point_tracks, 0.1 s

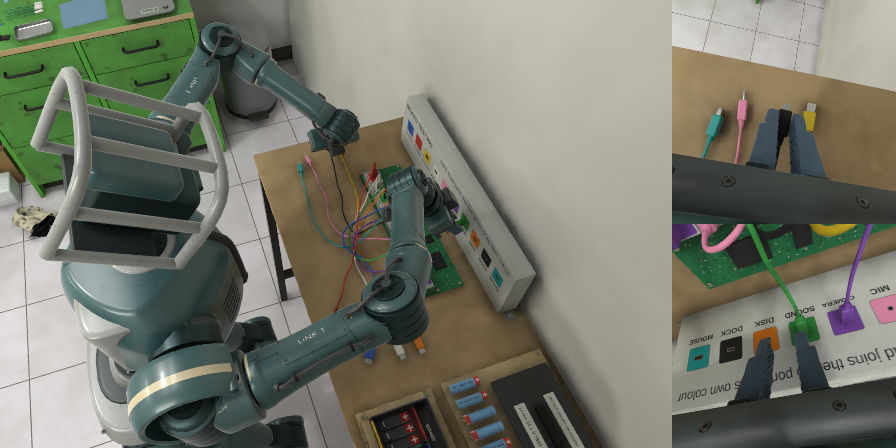R 249 -1 1199, 57 34 75, -25 -80 54, 23. L -22 -201 1402, -16 2 99, 96 -25 16, 13. Base. Camera 1112, 0 -57 -82
0: (427.3, 201.9, 1.108)
1: (456.0, 230.5, 1.187)
2: (448.8, 214.4, 1.210)
10: (334.0, 133.5, 1.284)
11: (332.5, 140.6, 1.405)
12: (319.9, 143.5, 1.399)
base: (0.000, 0.000, 0.000)

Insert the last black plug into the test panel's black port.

0: (423.1, 208.0, 1.084)
1: (452.4, 241.2, 1.158)
2: (447.6, 224.2, 1.182)
10: (337.1, 130.8, 1.239)
11: (336.7, 138.2, 1.359)
12: (328.5, 139.2, 1.357)
